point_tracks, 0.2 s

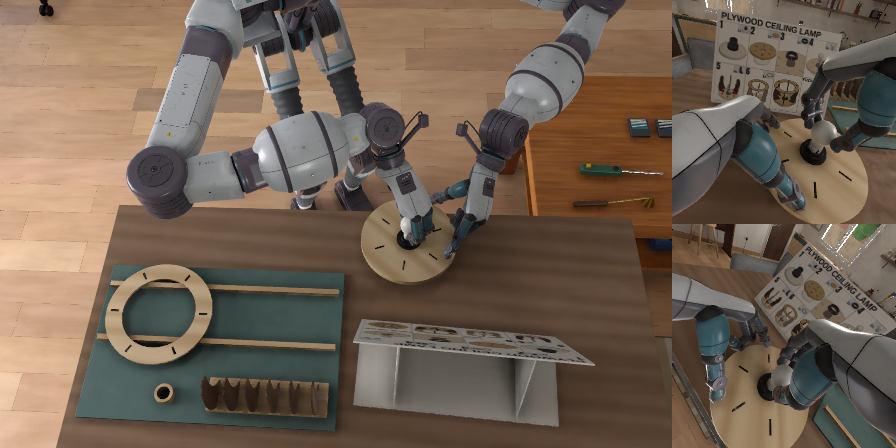R 165 -4 1465, 5 50 86, 39 78 -48, 36, tips 21 30 153, 34 85 155, 8 86 155. L 238 4 1511, -60 51 61, -20 -84 50, 85, tips 21 13 152, 22 -129 152, 8 -54 93. Base. Camera 1394, -4 -51 -86
0: (412.8, 191.8, 1.361)
1: (404.4, 211.6, 1.478)
2: (415.7, 231.3, 1.452)
3: (0.021, 0.030, 0.153)
4: (0.034, 0.085, 0.155)
5: (0.008, 0.086, 0.155)
10: (478.5, 196.6, 1.437)
11: (433.5, 205.8, 1.537)
12: (446.3, 244.6, 1.484)
13: (0.021, 0.013, 0.152)
14: (0.022, -0.129, 0.152)
15: (0.008, -0.054, 0.093)
base: (0.000, 0.000, 0.000)

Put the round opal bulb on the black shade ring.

0: (413.2, 192.0, 1.363)
1: (407.6, 214.3, 1.477)
2: (412.2, 229.6, 1.456)
3: (0.022, 0.043, 0.150)
4: (0.033, 0.078, 0.153)
5: (0.008, 0.079, 0.153)
10: (478.6, 196.7, 1.437)
11: (433.6, 206.0, 1.537)
12: (446.4, 244.7, 1.484)
